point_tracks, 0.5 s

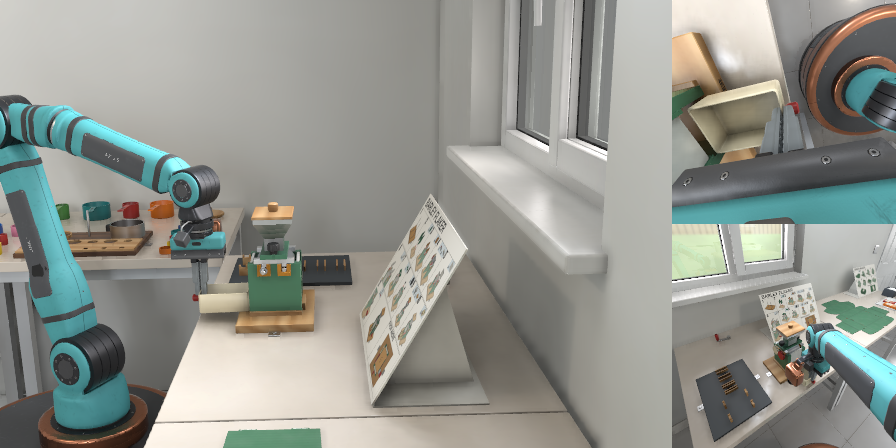R -291 140 1685, 2 97 23, -100 3 -1, 2. Camera 586, -2 -97 -24
0: (196.8, 233.9, 1.657)
1: (205.5, 287.6, 1.685)
2: (195.2, 287.9, 1.685)

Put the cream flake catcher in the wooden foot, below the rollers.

0: (221.8, 234.1, 1.657)
1: (229.7, 287.8, 1.685)
2: (220.4, 288.0, 1.685)
